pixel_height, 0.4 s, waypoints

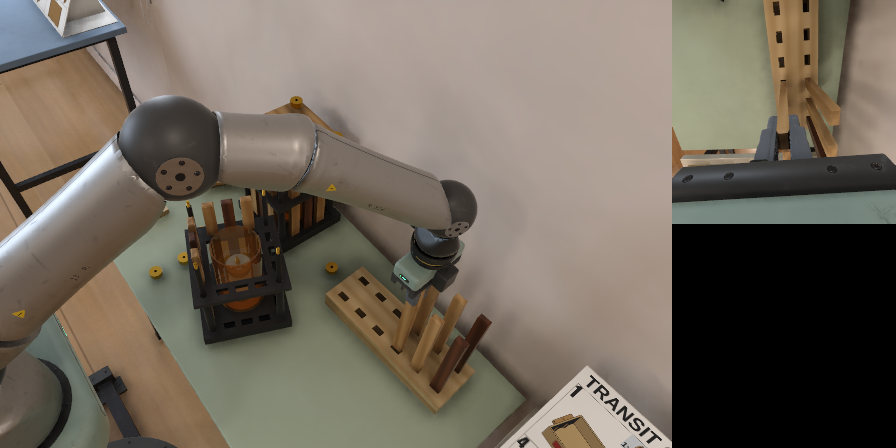R 182 734 442, 0 100 0, 75 0 67, 11. Base. Camera 985, 5 78 62, 100 -6 0

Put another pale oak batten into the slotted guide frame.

R371227377500519500489 B500500500
